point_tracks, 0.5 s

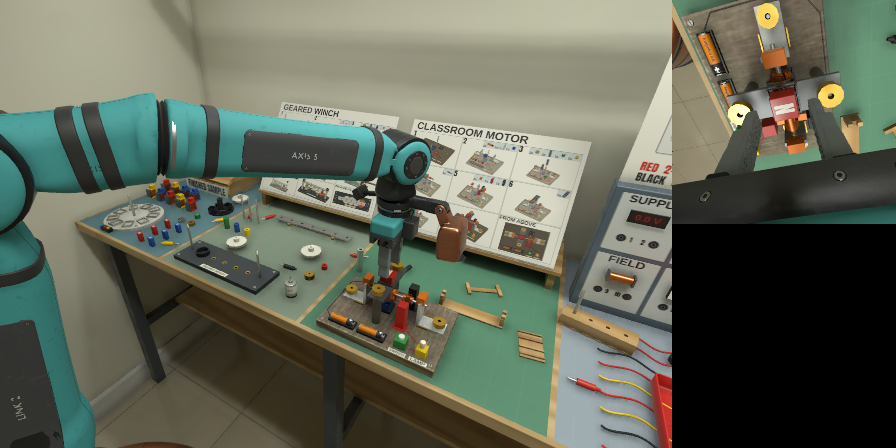R 108 81 729, 0 87 49, 51 -42 75, 46. Camera 558, 1 -87 -49
0: (393.5, 210.1, 0.670)
1: (381.8, 271.6, 0.704)
2: (394.9, 255.2, 0.754)

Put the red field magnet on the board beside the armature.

0: (390.1, 169.9, 0.600)
1: (377.2, 240.4, 0.633)
2: (392.0, 224.5, 0.683)
